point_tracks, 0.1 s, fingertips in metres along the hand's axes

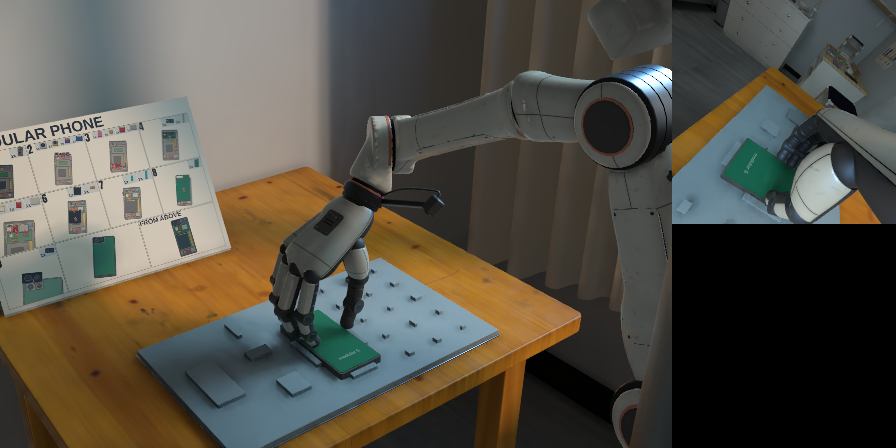R -11 155 1268, 0 89 45, -79 27 -55, 49, tips 21 31 177, 30 101 178, 6 101 178, -17 100 173, -39 103 155. Camera 1511, 0 -89 -45
0: (327.5, 255.8, 1.215)
1: (345.4, 317.1, 1.287)
2: (309.7, 332.4, 1.250)
3 thumb: (0.021, 0.031, 0.177)
4 index: (0.030, 0.101, 0.178)
5 middle: (0.006, 0.101, 0.178)
6 ring: (-0.017, 0.100, 0.173)
7 little: (-0.039, 0.103, 0.155)

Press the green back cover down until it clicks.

0: (326.9, 257.2, 1.217)
1: (343.3, 318.6, 1.289)
2: (309.5, 332.8, 1.253)
3 thumb: (0.021, 0.033, 0.177)
4 index: (0.030, 0.100, 0.178)
5 middle: (0.005, 0.101, 0.178)
7 little: (-0.039, 0.102, 0.155)
